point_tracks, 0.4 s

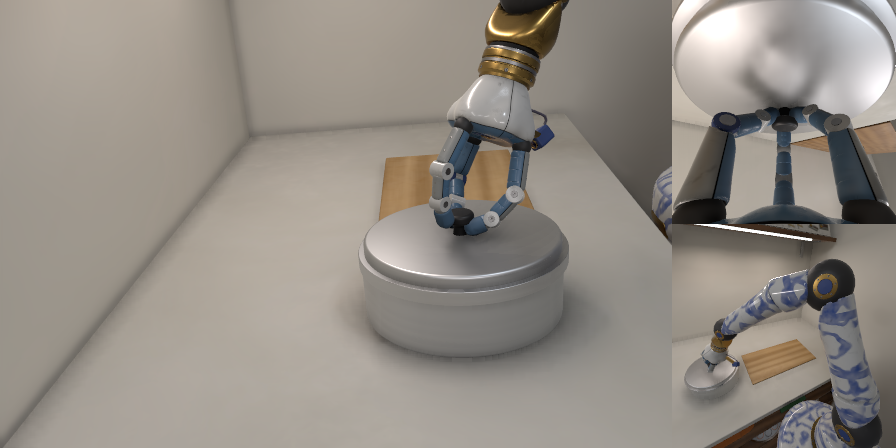R 129 -6 751, -30 95 4, 16 10 -98, 16, tips 0 -14 144, 13 8 145, -16 9 146. Base. Camera 388, -10 -92 -37
0: (494.4, 107.7, 0.746)
1: (452.9, 215.9, 0.769)
2: (464.2, 219.0, 0.733)
3: (0.000, -0.014, 0.144)
4: (0.013, 0.008, 0.145)
5: (-0.016, 0.009, 0.146)
base: (0.000, 0.000, 0.000)

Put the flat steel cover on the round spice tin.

0: (494.4, 109.0, 0.747)
1: (452.3, 216.8, 0.775)
2: (466.4, 220.8, 0.730)
3: (0.000, -0.020, 0.144)
4: (0.018, 0.012, 0.146)
5: (-0.021, 0.012, 0.147)
